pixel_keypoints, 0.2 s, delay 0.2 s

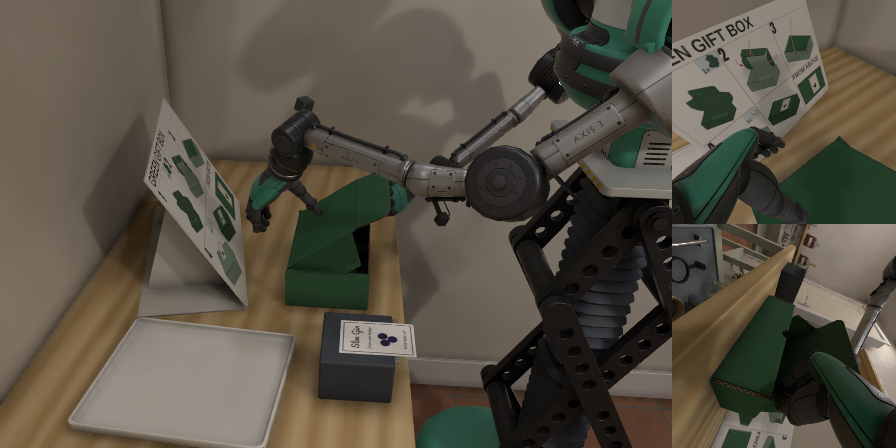R 40 -31 1239, -97 16 19, -12 36 -93, 0, tips 15 41 124, 21 53 126, 4 54 124, -12 57 120, -28 55 109. L -84 -20 1104, 36 61 70, 92 -11 -38, 90, tips 15 5 125, 21 -99 126, 4 -99 126, -13 -99 122, -28 -99 105. Base. Camera 671, 4 -87 -49

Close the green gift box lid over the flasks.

R575461500518474500518479500t503517493i499487494m500494497r500500500l500499500 L421469521482476532439509533t500500500i500501500m500501500r500500500l500500500 B500500500
